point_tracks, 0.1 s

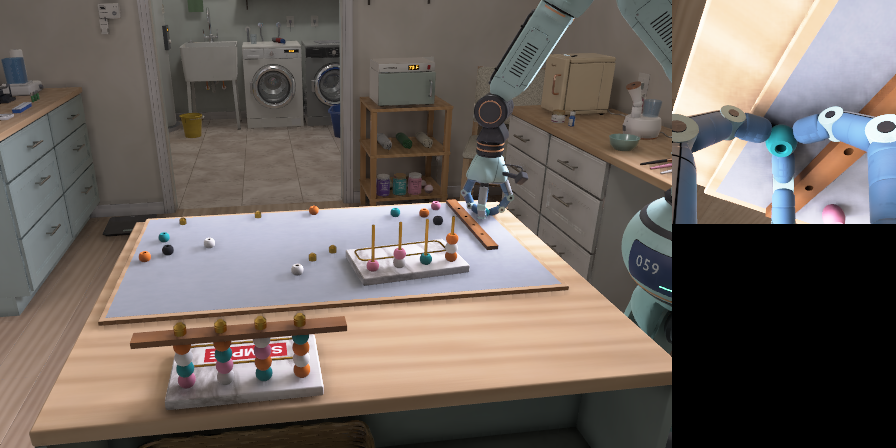R 347 -20 1361, 1 92 39, -99 6 -13, 19, tips 0 -19 132, 14 8 132, -15 8 132. Base. Camera 516, -1 -92 -38
0: (487.3, 165.6, 1.315)
1: (490.5, 214.1, 1.364)
2: (474.6, 215.1, 1.359)
3: (0.000, -0.019, 0.132)
4: (0.014, 0.008, 0.132)
5: (-0.015, 0.008, 0.132)
base: (0.000, 0.000, 0.000)

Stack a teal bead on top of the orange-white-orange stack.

0: (487.5, 161.1, 1.307)
1: (487.6, 210.3, 1.355)
2: (477.6, 210.9, 1.352)
3: (0.000, -0.018, 0.131)
4: (0.011, 0.007, 0.130)
5: (-0.011, 0.006, 0.130)
